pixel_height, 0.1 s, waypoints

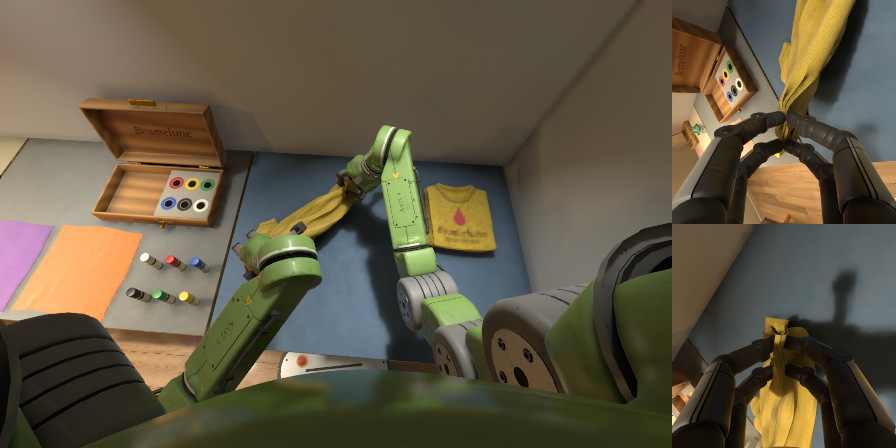R 42 688 471, -29 92 26, 69 39 -60, 0, tips 19 -9 145, 18 5 143, -18 6 143, -18 -10 144. L -173 581 221, -44 82 38, 61 58 -54, 0, tips 19 9 145, 18 -6 143, -18 -7 144, -18 7 144. Base. Head -6 63. Camera 774, 0 89 45, 100 0 0

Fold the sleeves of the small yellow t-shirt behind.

R353190076504502505500t500522488i500472483m500471482r500532481 L260261178499500500501t500478488i500529482m500530480r500470481 B500500500
